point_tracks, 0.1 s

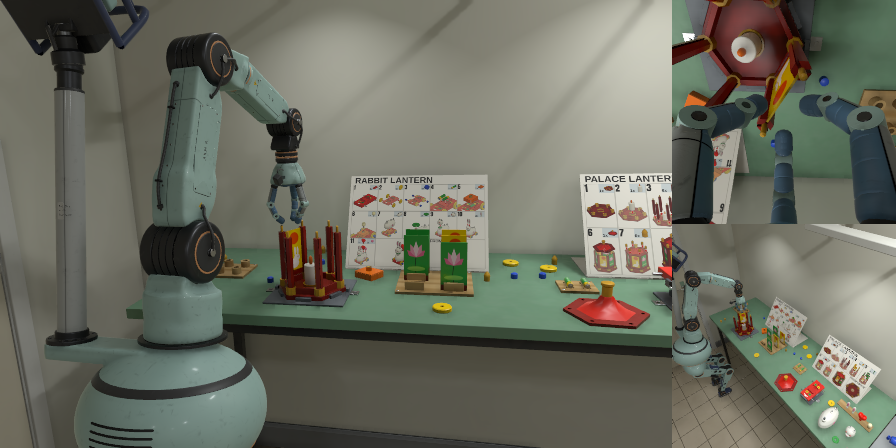R -122 -17 1392, 5 98 21, -75 -10 65, 33, tips 0 -25 147, 21 12 146, -21 12 146. Base. Camera 1274, -4 -98 -21
0: (286.7, 172.3, 1.368)
1: (296.7, 217.7, 1.375)
2: (282.9, 215.8, 1.410)
3: (0.000, -0.025, 0.147)
4: (0.021, 0.012, 0.146)
5: (-0.021, 0.012, 0.146)
base: (0.000, 0.000, 0.000)

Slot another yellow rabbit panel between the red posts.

0: (286.6, 164.3, 1.363)
1: (296.3, 210.0, 1.371)
2: (282.3, 208.2, 1.405)
3: (0.000, -0.025, 0.146)
